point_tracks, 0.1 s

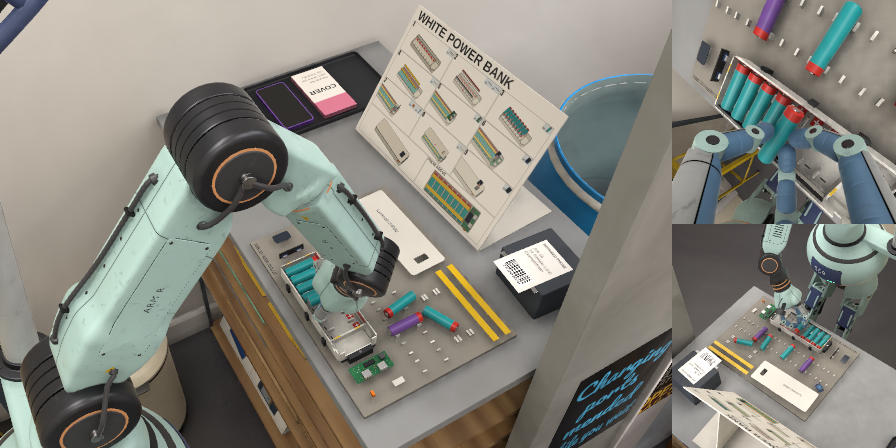R -14 125 1245, -24 27 93, 44 88 -15, 14, tips 0 -19 146, 9 9 143, -9 9 143. Base. Camera 1062, 0 -67 -74
0: (344.2, 281.9, 1.133)
1: (322.6, 286.7, 1.247)
2: (331.3, 304.4, 1.242)
3: (0.000, -0.019, 0.146)
4: (0.009, 0.009, 0.143)
5: (-0.009, 0.009, 0.143)
base: (0.000, 0.000, 0.000)

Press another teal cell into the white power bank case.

0: (343.6, 283.9, 1.137)
1: (323.8, 292.0, 1.250)
2: (328.9, 302.5, 1.247)
3: (0.000, -0.010, 0.142)
4: (0.006, 0.003, 0.140)
5: (-0.005, 0.003, 0.140)
